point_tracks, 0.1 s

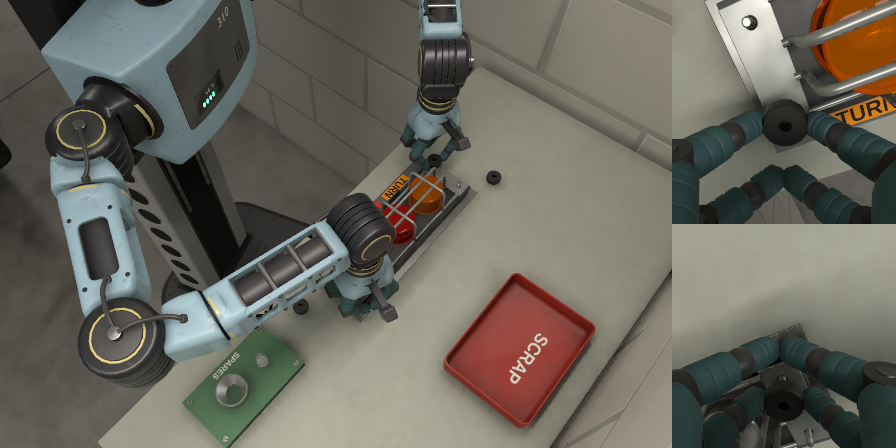R 43 115 931, 5 50 86, -90 40 -18, 0, tips 19 -10 128, 19 5 126, -19 18 131, -19 -19 131. L 168 -130 1064, 5 49 87, -90 40 -18, 20, tips 19 19 131, 19 -18 131, -19 -6 128, -19 6 128. Base. Camera 927, -5 -50 -87
0: (361.0, 262.8, 0.827)
1: (367.8, 293.8, 0.933)
2: (356.4, 299.2, 0.929)
3: (0.019, -0.010, 0.128)
4: (0.019, 0.005, 0.126)
5: (-0.019, 0.018, 0.131)
6: (-0.019, -0.019, 0.131)
10: (435.1, 106.2, 0.960)
11: (418.8, 155.0, 1.060)
12: (438.1, 146.5, 1.068)
13: (0.019, 0.019, 0.131)
14: (0.019, -0.018, 0.131)
15: (-0.019, -0.006, 0.128)
16: (-0.019, 0.006, 0.128)
base: (0.000, 0.000, 0.000)

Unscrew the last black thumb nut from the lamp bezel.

0: (352.9, 270.2, 0.812)
1: (360.8, 300.7, 0.917)
2: (349.0, 306.6, 0.914)
3: (0.019, -0.009, 0.128)
4: (0.019, 0.004, 0.126)
5: (-0.019, 0.004, 0.125)
6: (-0.019, -0.004, 0.125)
10: (447.2, 98.7, 0.954)
11: (433.2, 146.9, 1.056)
12: (445.3, 141.4, 1.061)
13: (0.019, 0.010, 0.128)
14: (0.019, -0.002, 0.125)
15: (-0.019, -0.001, 0.126)
16: (-0.019, 0.000, 0.125)
